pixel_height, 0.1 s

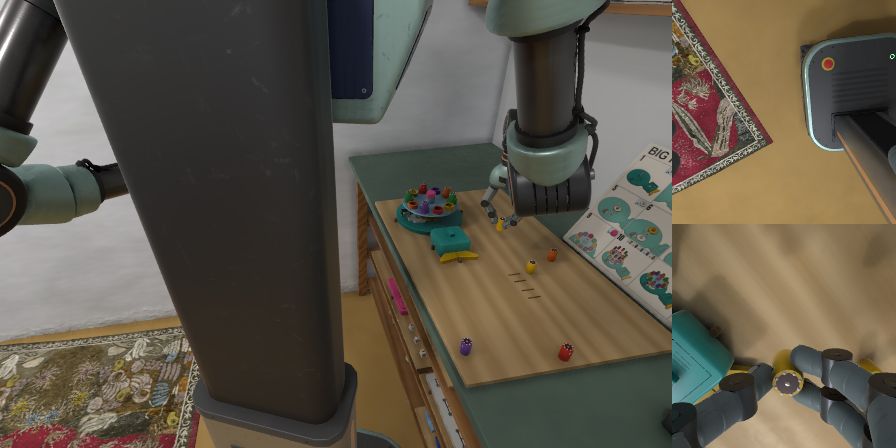R 388 493 762, 0 100 -1, 88 0 -48, 9, tips 0 -14 145, 12 12 146, -12 12 147. L -303 498 630, 0 100 0, 91 0 -41, 126, tips 0 75 145, 12 -74 147, -12 -74 147. Base. Camera 608, -2 54 84, 100 4 0

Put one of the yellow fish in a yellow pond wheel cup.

R484207123500500500491t500508497i500494498m500494498 L209263110500500500500
